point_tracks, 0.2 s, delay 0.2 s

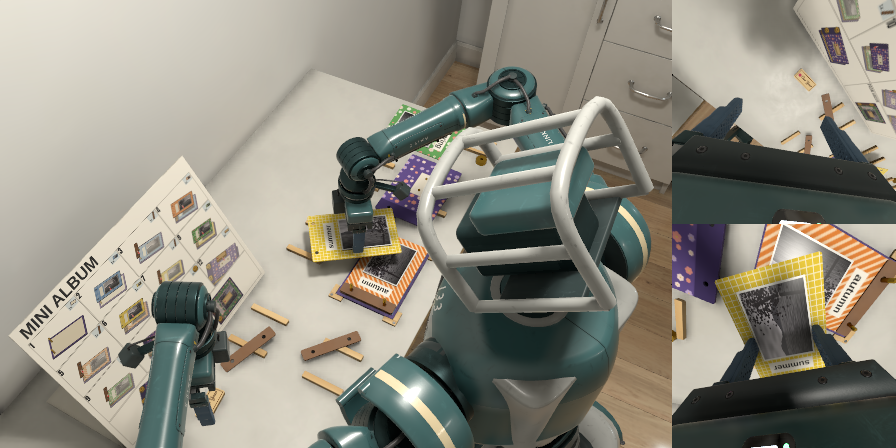R 38 13 1386, 0 61 79, 12 79 -60, 75. L -196 239 1052, 1 64 77, -13 -76 64, 110. Base. Camera 1149, 0 -63 -77
0: (355.7, 190.6, 1.290)
1: (350.9, 210.8, 1.414)
2: (357.6, 248.5, 1.357)
10: (192.4, 340.0, 0.960)
11: (205.1, 343.4, 1.093)
12: (206.2, 421.0, 1.010)
base: (0.000, 0.000, 0.000)

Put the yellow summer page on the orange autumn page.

0: (379.6, 199.2, 1.283)
1: (362.1, 226.1, 1.397)
2: (391.4, 251.9, 1.356)
10: (192.4, 339.9, 0.960)
11: (205.1, 343.3, 1.093)
12: (206.1, 421.0, 1.010)
